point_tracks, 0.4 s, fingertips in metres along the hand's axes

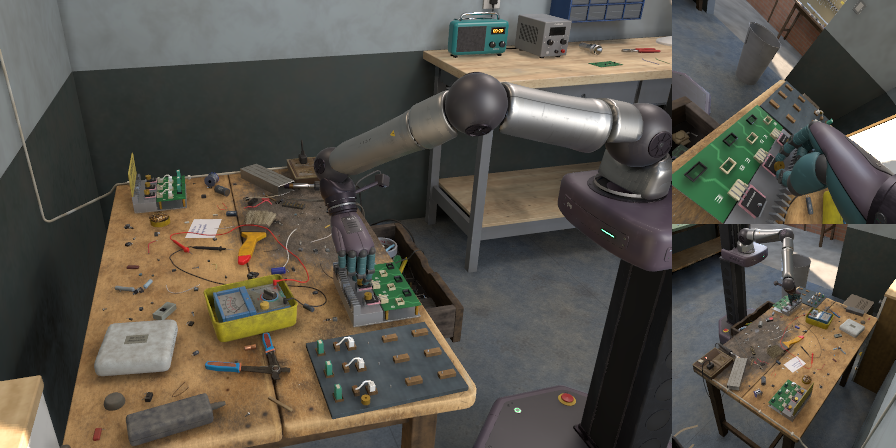R 50 110 1217, 1 89 46, 36 42 -83, 0, tips 9 37 124, 21 58 126, 7 45 70, -10 41 62, -22 41 55. Base. Camera 714, -1 -89 -46
0: (359.9, 224.8, 1.163)
1: (357.6, 274.3, 1.226)
2: (361.5, 279.2, 1.209)
3 thumb: (0.009, 0.037, 0.124)
4 index: (0.021, 0.058, 0.126)
5 middle: (0.007, 0.045, 0.070)
6 ring: (-0.010, 0.041, 0.062)
7 little: (-0.022, 0.041, 0.055)
base: (0.000, 0.000, 0.000)

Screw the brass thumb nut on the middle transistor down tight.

0: (359.8, 224.7, 1.163)
1: (357.5, 274.2, 1.226)
2: (361.3, 279.0, 1.209)
3 thumb: (0.020, 0.048, 0.120)
4 index: (0.018, 0.046, 0.121)
6 ring: (-0.010, 0.041, 0.061)
7 little: (-0.022, 0.041, 0.056)
